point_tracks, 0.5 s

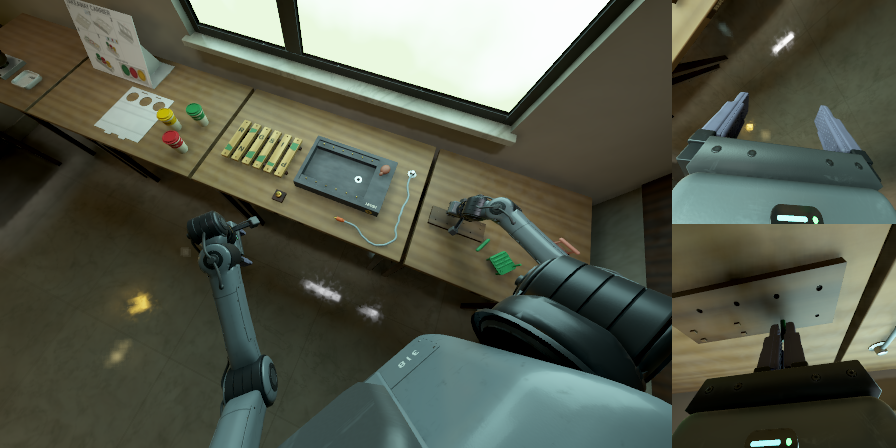R 488 -45 940, 13 2 99, -92 -36 13, 8. L -302 79 730, 1 33 94, 32 89 -31, 94. Base. Camera 914, 0 -34 -94
0: (463.9, 209.9, 0.821)
1: (454.8, 213.5, 0.938)
2: (448.1, 211.1, 0.941)
10: (224.8, 237.4, 0.616)
11: (245.8, 263.9, 0.712)
12: (239.0, 231.4, 0.747)
base: (0.000, 0.000, 0.000)

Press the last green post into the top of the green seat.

0: (465.5, 209.2, 0.811)
1: (455.1, 212.5, 0.928)
2: (450.3, 210.7, 0.931)
10: (224.8, 237.5, 0.616)
11: (245.8, 263.9, 0.712)
12: (239.0, 231.5, 0.748)
